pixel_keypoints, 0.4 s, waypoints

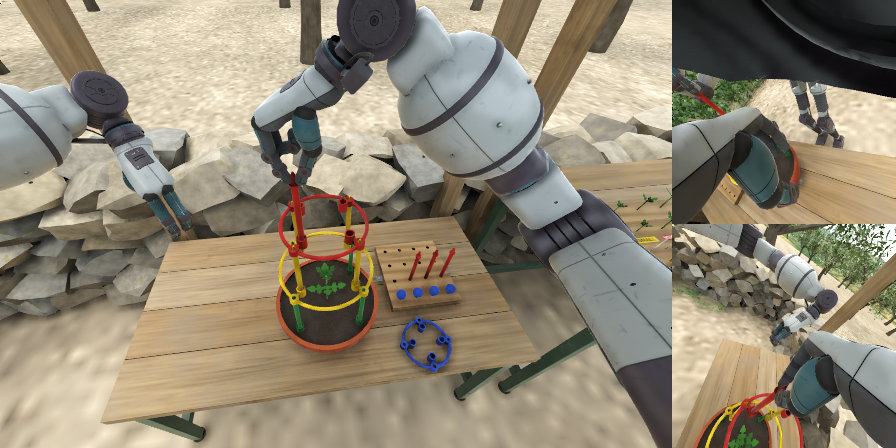R -72 -84 461, 0 70 71, -97 -18 17, 0, tips 22 45 153, 25 69 154, 8 55 79. L -368 -10 605, 1 71 70, -77 -44 46, 56, tips 22 -19 153, 33 -96 154, 9 -96 154. Head 3 46. Camera 908, 0 -70 -72

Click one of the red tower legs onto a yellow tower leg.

R447314495464424495450421497t500499500i500500499m500500500 L308423498328481496342501501t500500500i500500500m500500500
